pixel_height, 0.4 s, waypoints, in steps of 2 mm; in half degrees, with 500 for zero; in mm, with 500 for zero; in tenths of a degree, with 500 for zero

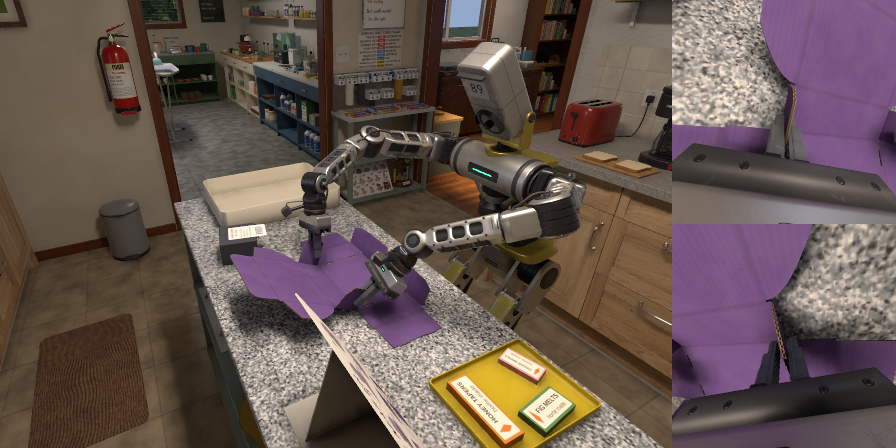R -69 644 1032, -1 97 -25, -54 20 82, 13. L 49 649 815, -69 72 -10, -35 -20 91, 2. Base. Camera 1529, 0 47 88, 100 1 0

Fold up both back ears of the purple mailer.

R316252443513497494499 L359298441485498518498 B500500500
